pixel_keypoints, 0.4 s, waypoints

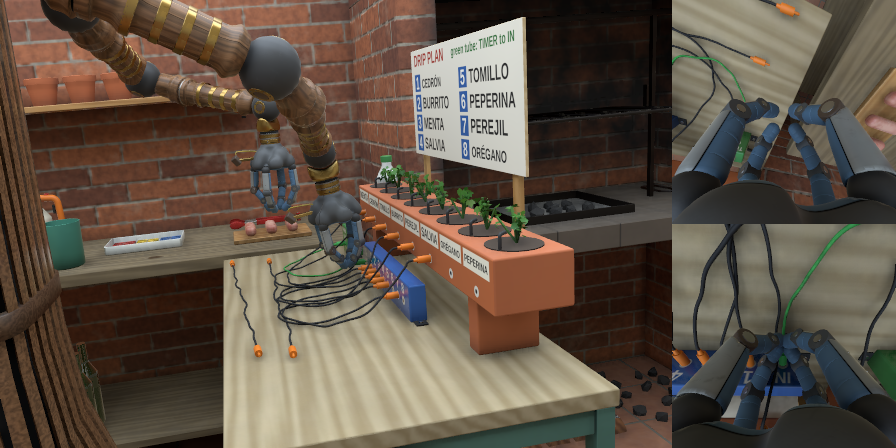R 26 92 1506, 24 95 23, 53 -32 79, 2, tips 0 -11 177, 9 -1 176, 1 10 177, -11 -3 177. L -172 -54 1752, 9 98 20, -97 3 26, 26, tips 0 22 179, 23 0 179, 0 -23 179, -23 0 179. Base. Camera 434, -9 -98 -20

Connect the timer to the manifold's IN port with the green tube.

R500486499511555502514551498t500524482i467501473m499466472r535503472 L436410500432471501450470500t500500500i500500500m500500500r499499500
